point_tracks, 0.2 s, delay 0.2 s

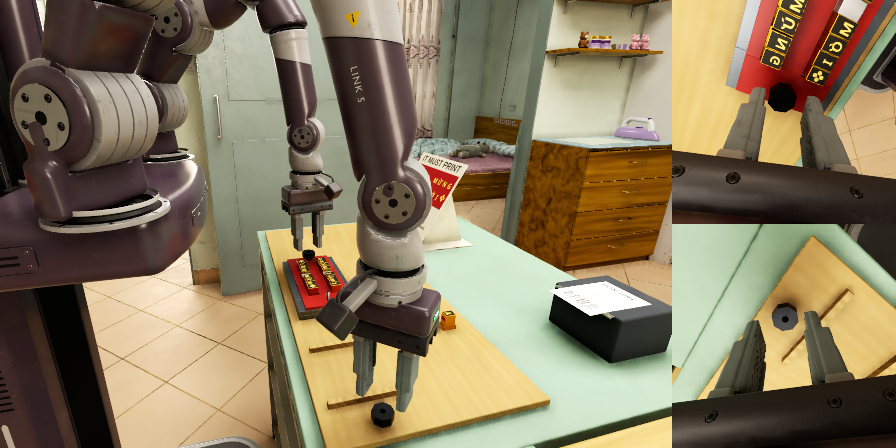R 54 183 427, -1 95 32, -88 -16 45, 36. L -60 39 810, -1 94 33, -89 14 -43, 33. Base. Camera 375, 0 -95 -32
0: (388.9, 290.8, 0.389)
1: (407.7, 395.2, 0.415)
2: (360.5, 377.8, 0.440)
10: (306.1, 186.1, 0.770)
11: (295.0, 243.4, 0.798)
12: (318.2, 239.3, 0.822)
base: (0.000, 0.000, 0.000)

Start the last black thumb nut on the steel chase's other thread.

0: (388.3, 291.7, 0.391)
1: (407.0, 395.5, 0.417)
2: (360.1, 378.1, 0.442)
10: (306.1, 186.2, 0.770)
11: (295.1, 243.4, 0.798)
12: (318.3, 239.3, 0.822)
